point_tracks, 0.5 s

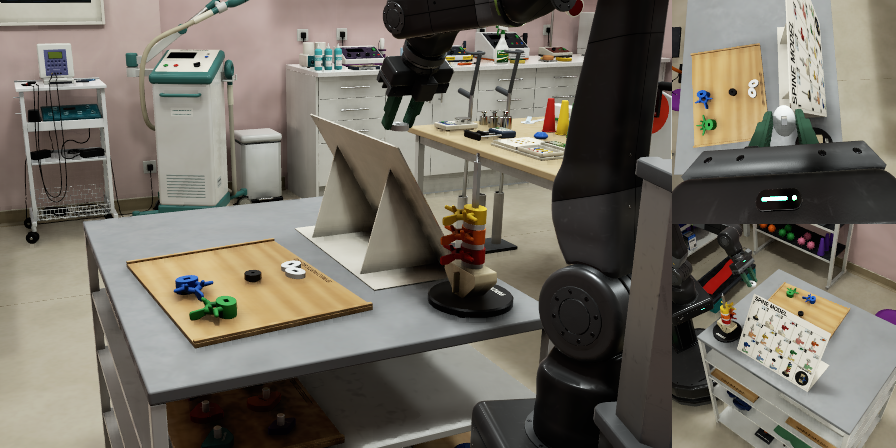R 107 -178 1329, -23 67 71, 90 -12 41, 32. Base. Camera 528, 0 -96 -29
0: (419.1, 62.1, 1.244)
1: (384.3, 120.2, 1.319)
2: (410.4, 118.1, 1.340)
base: (0.000, 0.000, 0.000)

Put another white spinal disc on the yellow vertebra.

0: (489.3, 58.5, 1.202)
1: (458.5, 118.0, 1.284)
2: (469.0, 117.2, 1.292)
